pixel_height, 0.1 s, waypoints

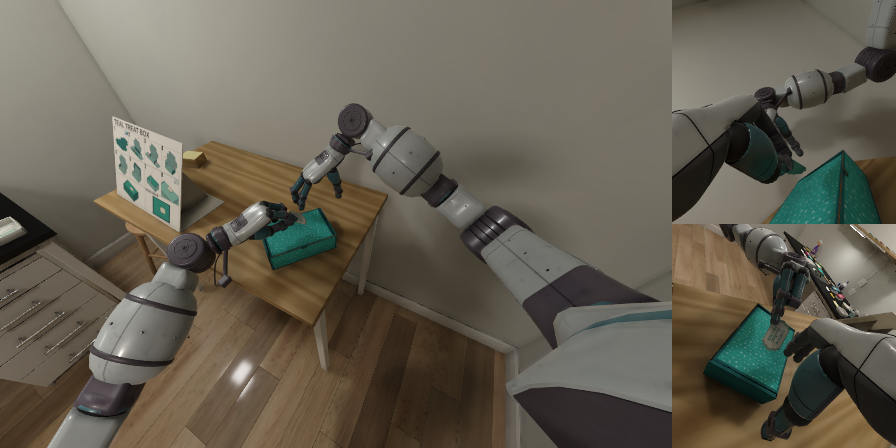R -52 463 561, -4 100 7, -92 0 -39, 110, tips 21 -7 153, 30 123 155, 6 123 154. L -133 456 459, 63 52 58, -49 84 -22, 0, tips 23 -50 152, 27 -65 154, 9 -56 79. Base. Head -24 46. Camera 584, 0 72 69, 100 0 0

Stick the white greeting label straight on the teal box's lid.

R319198121500500500499t500500500i500500500m500499500 L290220123500500500500t506486495i502515493m500501500 B500501499 E501500
